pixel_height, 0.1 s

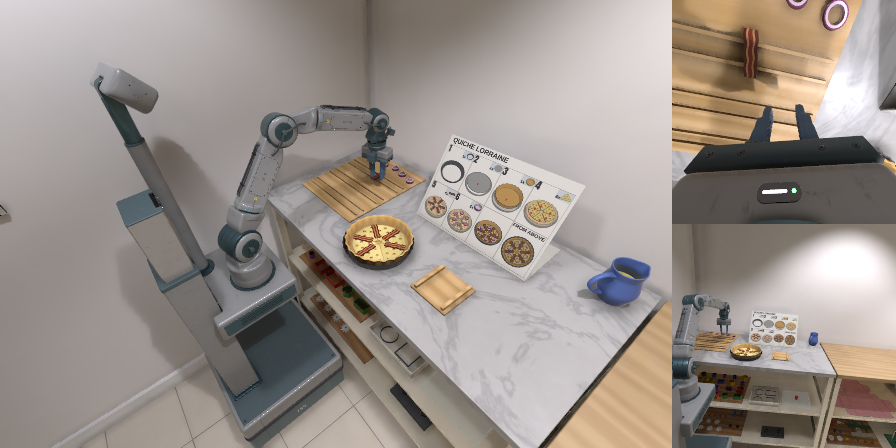R 89 738 1126, 0 100 0, 79 0 -61, 32. Base. Camera 820, -7 65 75, 99 10 0

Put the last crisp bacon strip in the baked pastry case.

R377168077501517500500 B500500500
